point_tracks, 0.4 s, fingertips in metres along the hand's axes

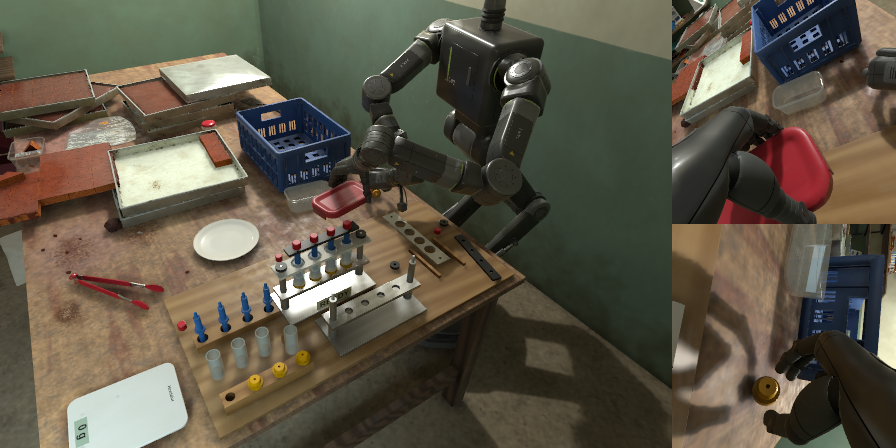R 143 -124 1523, 9 12 99, -99 -8 10, 42, tips 15 18 124, 24 76 125, 6 76 125, -10 40 66, -21 39 60. L 51 -94 1194, 6 75 66, 65 48 -59, 93, tips 16 7 125, 20 -102 125, 3 -101 126, -13 -100 123, -27 -98 106. Base. Camera 886, 1 -78 -62
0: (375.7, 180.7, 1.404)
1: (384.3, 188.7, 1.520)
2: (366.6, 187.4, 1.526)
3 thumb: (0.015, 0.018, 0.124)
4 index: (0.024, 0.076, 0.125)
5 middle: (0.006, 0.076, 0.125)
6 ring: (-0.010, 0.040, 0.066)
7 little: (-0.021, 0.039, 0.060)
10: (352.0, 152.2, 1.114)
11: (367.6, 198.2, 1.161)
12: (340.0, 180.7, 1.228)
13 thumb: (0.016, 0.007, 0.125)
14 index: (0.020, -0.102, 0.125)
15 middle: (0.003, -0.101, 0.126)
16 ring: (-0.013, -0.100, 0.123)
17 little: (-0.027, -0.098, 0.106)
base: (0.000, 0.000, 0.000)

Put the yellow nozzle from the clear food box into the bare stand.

0: (376.0, 184.8, 1.415)
1: (382.3, 192.2, 1.532)
2: (368.3, 191.3, 1.536)
3 thumb: (0.015, 0.024, 0.124)
4 index: (0.024, 0.068, 0.125)
5 middle: (0.006, 0.070, 0.125)
10: (352.1, 152.3, 1.115)
11: (365.7, 197.0, 1.165)
12: (341.8, 181.8, 1.223)
13 thumb: (0.014, -0.038, 0.125)
14 index: (0.019, -0.077, 0.129)
15 middle: (0.004, -0.088, 0.126)
16 ring: (-0.013, -0.093, 0.124)
